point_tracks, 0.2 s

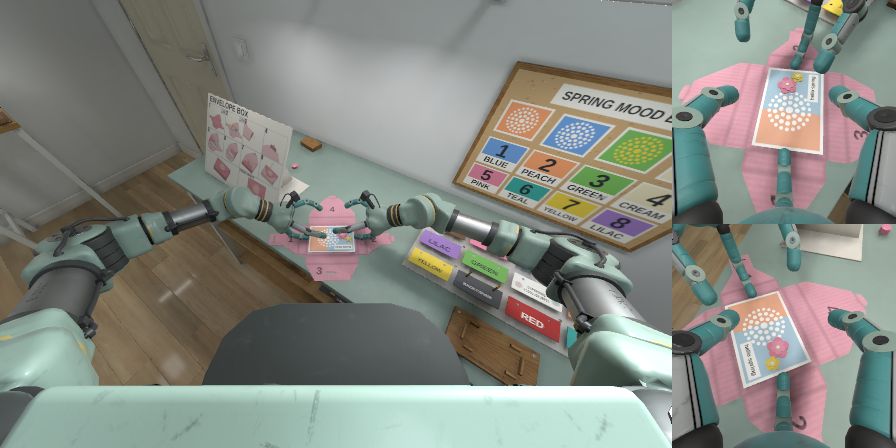R 39 0 704, -76 14 64, 58 -31 75, 103, tips 0 -60 147, 52 30 147, -51 29 147. L -66 8 699, 81 27 53, 41 39 -82, 104, tips 0 60 147, 52 -30 146, -51 -29 147. Base. Head 0 52. Camera 620, 0 -61 -79
0: (381.2, 217.2, 0.627)
1: (336.0, 229.7, 0.657)
2: (357.2, 217.3, 0.750)
3: (0.000, -0.060, 0.147)
4: (0.052, 0.030, 0.147)
5: (-0.051, 0.029, 0.147)
10: (277.7, 214.7, 0.636)
11: (321.0, 234.3, 0.648)
12: (307.8, 218.2, 0.750)
13: (0.000, 0.060, 0.147)
14: (0.052, -0.030, 0.146)
15: (-0.051, -0.029, 0.147)
base: (0.000, 0.000, 0.000)
head: (0.000, 0.907)

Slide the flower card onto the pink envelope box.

0: (382.5, 217.7, 0.627)
1: (337.4, 229.7, 0.658)
2: (357.9, 217.8, 0.749)
5: (-0.048, 0.025, 0.147)
10: (276.8, 214.6, 0.636)
11: (319.9, 233.8, 0.649)
12: (307.4, 218.3, 0.748)
14: (0.053, -0.031, 0.146)
15: (-0.046, -0.026, 0.148)
head: (-0.002, 0.906)
